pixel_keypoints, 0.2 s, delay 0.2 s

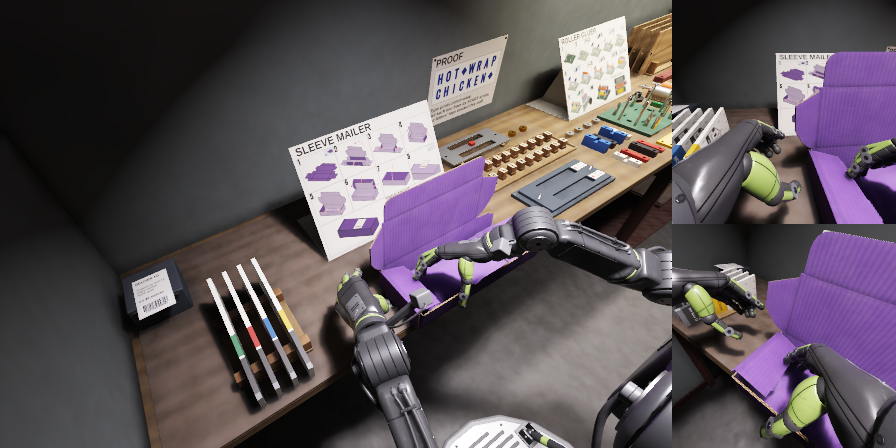R 222 137 745, -25 88 40, -72 -44 53, 93, tips 15 -7 124, 21 101 125, 4 101 125, -13 101 122, -28 101 104. L 78 139 716, 37 11 92, 69 64 -35, 61, tips 15 -15 124, 21 -102 126, 4 -80 125, -12 -81 122, -27 -81 109. Base. Camera 1495, -7 -72 -69

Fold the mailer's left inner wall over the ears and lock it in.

R623522502624614504581574499t500500500i500500500m500500500r500500500l500500501 L548599502556623519539578502t500497500i500512500m500502500r500503500l500500500 B500500500
